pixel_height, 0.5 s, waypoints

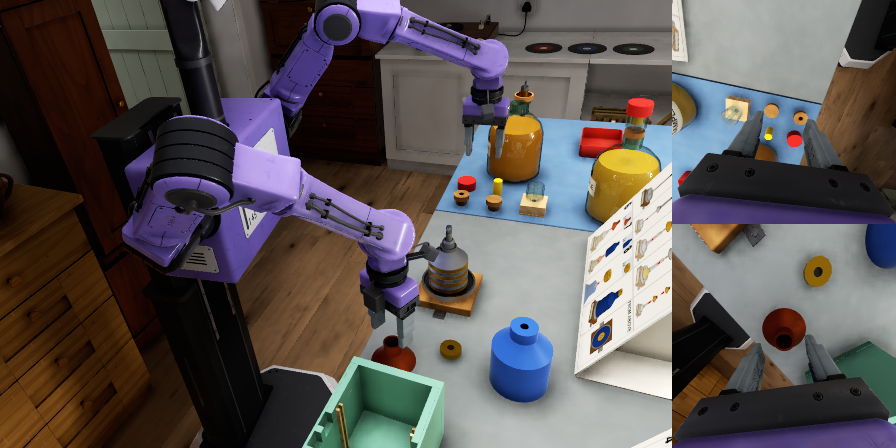R 25 687 677, 0 100 0, 66 0 -75, 57. L 285 575 1118, 0 100 0, -92 0 38, 57. Base. Camera 768, -6 55 83, 99 11 0

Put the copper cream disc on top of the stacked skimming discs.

R392343044 L483149193500500500500 B500500500
